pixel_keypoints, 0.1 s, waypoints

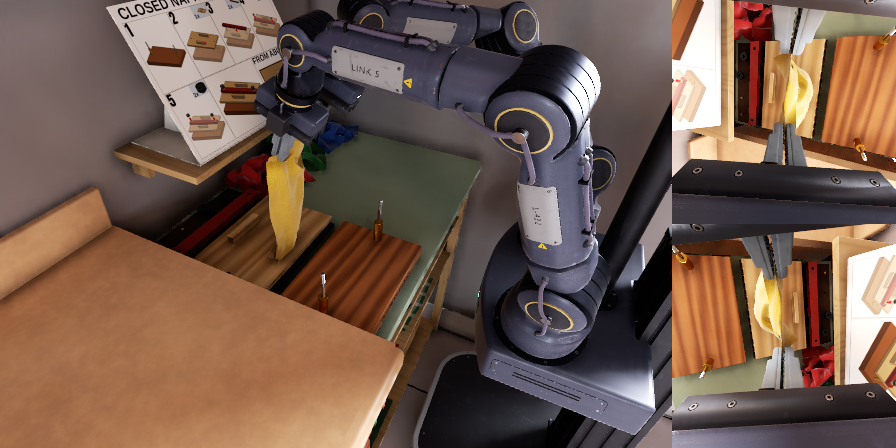R -50 -184 859, -41 70 58, -81 -57 11, 2. L -98 -128 787, -28 54 79, 81 57 -11, 3. Base. Camera 680, 1 -79 -61

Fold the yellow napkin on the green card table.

R520293492503384491491374493 L482336491473419491465411491 B500500500
